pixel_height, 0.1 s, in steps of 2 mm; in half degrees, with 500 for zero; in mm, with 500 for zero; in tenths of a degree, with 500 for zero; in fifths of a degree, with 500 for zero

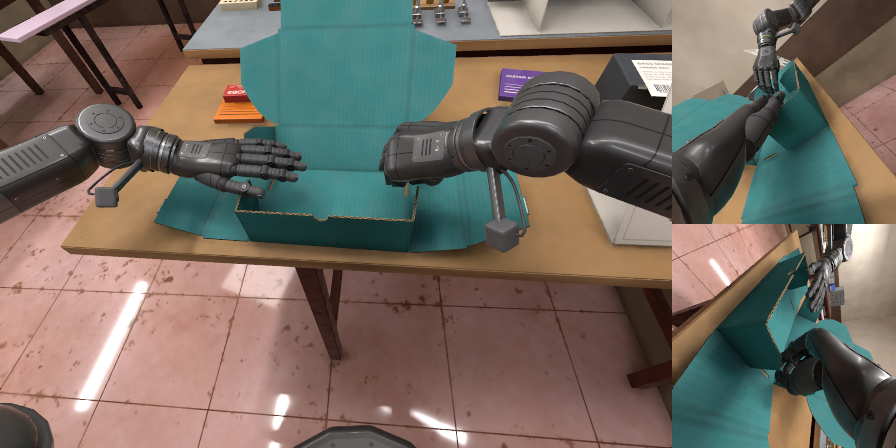R 82 372 353, 8 85 52, -99 -1 17, 2, tips 15 40 123, 21 57 125, 4 56 125, -13 58 122, -28 59 109. L -169 405 357, 43 90 1, -90 43 4, 30, tips 56 -103 74, 27 -144 97, 4 -154 102, -18 -145 98, -40 -123 85. Base. Head 21 41. Camera 1202, -7 80 59, 100 8 0

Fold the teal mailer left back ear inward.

R408178415500500500522t500487501i500510500m500510500r500509500l500510500 L256200397501500500501t502502501i500501501m500501500r500500500l500500500 E499500
